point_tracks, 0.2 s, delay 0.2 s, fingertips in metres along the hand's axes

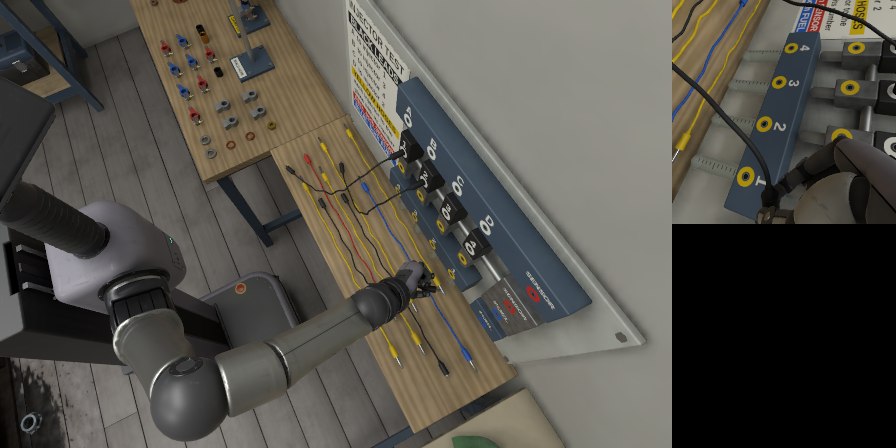R 184 130 792, 68 42 60, 22 -90 38, 2, tips 12 29 105, 13 51 106, 5 37 54, -8 35 48. Base. Camera 1819, -8 -38 -92
0: (390.3, 266.1, 0.720)
1: (424.3, 292.1, 0.788)
2: (425.8, 281.7, 0.797)
3 thumb: (0.012, 0.029, 0.105)
4 index: (0.013, 0.051, 0.106)
5 middle: (0.005, 0.037, 0.054)
6 ring: (-0.008, 0.035, 0.048)
base: (0.000, 0.000, 0.000)

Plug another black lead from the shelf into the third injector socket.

0: (386.0, 243.4, 0.678)
1: (423.2, 260.1, 0.757)
2: (421.2, 250.4, 0.765)
3 thumb: (0.014, 0.043, 0.099)
4 index: (0.016, 0.037, 0.100)
5 middle: (0.005, 0.038, 0.053)
6 ring: (-0.008, 0.036, 0.047)
